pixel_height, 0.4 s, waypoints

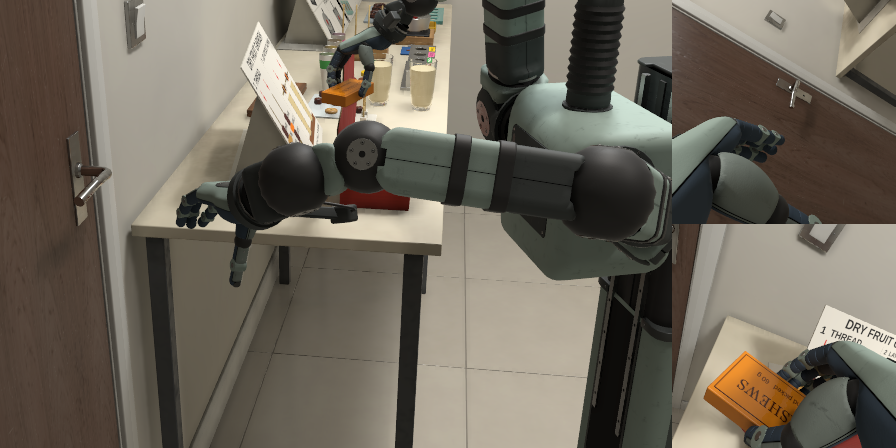R 27 443 1578, -16 95 -26, -86 -1 51, 45, tips 13 11 104, 17 68 105, 3 69 105, -11 69 102. L -129 449 931, -32 93 20, 49 35 -80, 81, tips 13 10 103, 18 -89 104, 3 -89 105, -11 -90 102. Base. Camera 702, 0 41 91, 100 -1 0

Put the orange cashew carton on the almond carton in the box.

R385092234499471499485t500521496i499489498m501494499r501498500 L216246254500500500500 B500500500
